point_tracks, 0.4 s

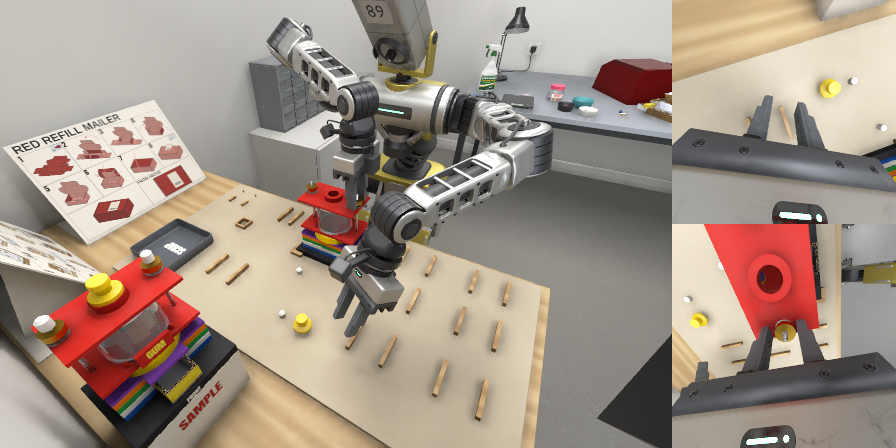R 45 -54 690, 3 79 62, 53 -54 65, 33. L 17 166 541, -34 84 41, -48 -53 69, 30. Base. Camera 1398, -3 -78 -62
0: (356.2, 146.9, 0.616)
1: (349.5, 204.2, 0.673)
2: (361.4, 192.4, 0.708)
10: (372.3, 264.5, 0.492)
11: (338.0, 309.1, 0.559)
12: (352.7, 331.0, 0.524)
base: (0.000, 0.000, 0.000)

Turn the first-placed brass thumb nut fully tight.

0: (356.3, 147.1, 0.617)
1: (351.8, 204.7, 0.672)
2: (359.5, 192.0, 0.711)
10: (372.3, 264.4, 0.492)
11: (338.0, 309.1, 0.559)
12: (352.7, 330.9, 0.524)
